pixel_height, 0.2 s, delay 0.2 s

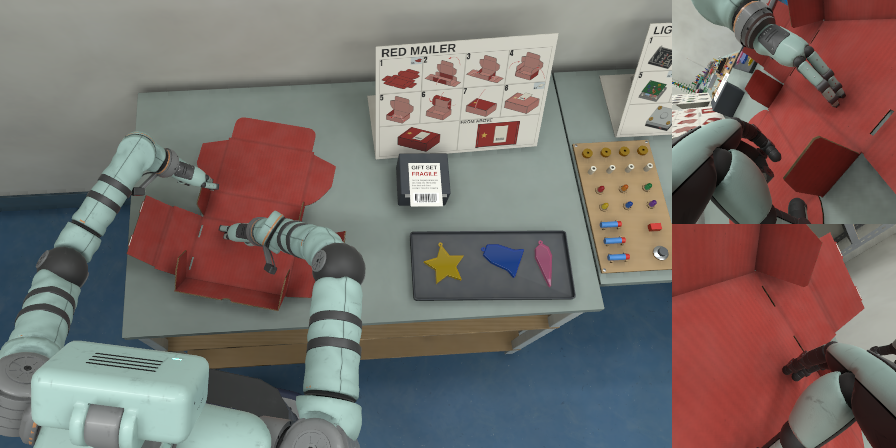R -213 1382 494, 3 98 21, -97 -2 22, 81, tips 13 -9 102, 18 86 105, 3 90 105. L -317 1322 606, 3 98 17, -98 -1 19, 27, tips 13 -12 91, 13 -66 91, 5 -37 62. Base. Camera 1395, 1 93 36, 100 -1 0

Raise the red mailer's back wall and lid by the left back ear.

R245239004499500498488t503502501i502488502m500500500 L203190046500500500492t501496500i501508500m500500500 B500500500
